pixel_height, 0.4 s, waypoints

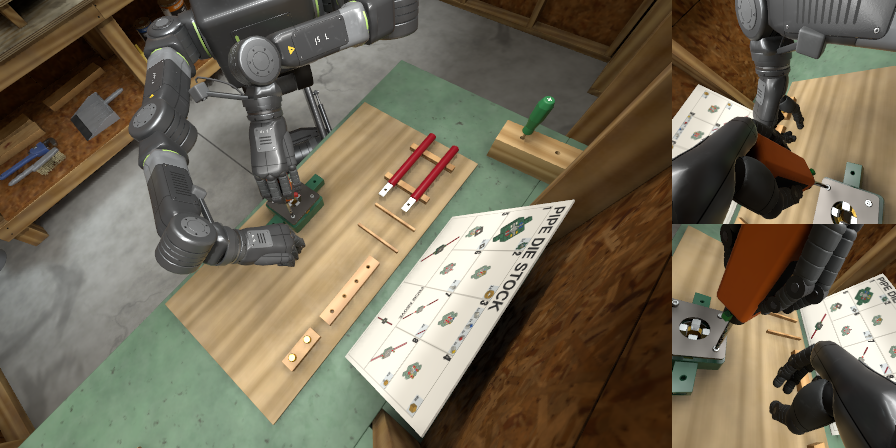R -175 613 214, 0 100 0, 94 0 34, 15, tips 15 32 124, 24 62 125, 6 62 125, -10 40 66, -22 39 59. L -174 531 327, -1 100 -2, -7 2 100, 36, tips 16 -22 124, 22 -72 125, 5 -72 126, -12 -68 121, -28 -68 109. Base. Camera 742, -9 91 40, 99 10 0

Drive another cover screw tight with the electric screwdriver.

R282251129500500500499t500500500i500500500m500500500r500500500l500500500 L277186203501501499485t502459484i499523493m500512496r501504499l500500500 B500500500
